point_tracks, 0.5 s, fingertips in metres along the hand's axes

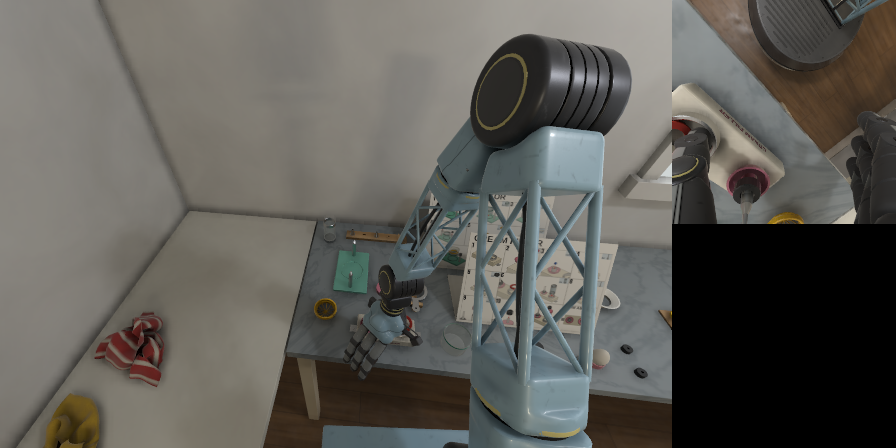R 120 351 875, -11 80 59, -75 32 -58, 152, tips 0 -94 175, 30 91 178, 0 90 178, -30 91 178. Base. Camera 1737, 0 -73 -68
0: (385.5, 319.9, 0.804)
1: (395.7, 329.4, 0.925)
2: (355.4, 362.9, 0.825)
3 thumb: (0.000, -0.094, 0.175)
4 index: (0.030, 0.091, 0.178)
5 middle: (0.000, 0.090, 0.178)
6 ring: (-0.030, 0.091, 0.178)
base: (0.000, 0.000, 0.000)

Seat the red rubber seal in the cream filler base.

0: (391.9, 311.3, 0.810)
1: (401.0, 322.2, 0.931)
2: (361.7, 354.2, 0.831)
3 thumb: (0.000, -0.093, 0.176)
5 middle: (0.000, 0.091, 0.178)
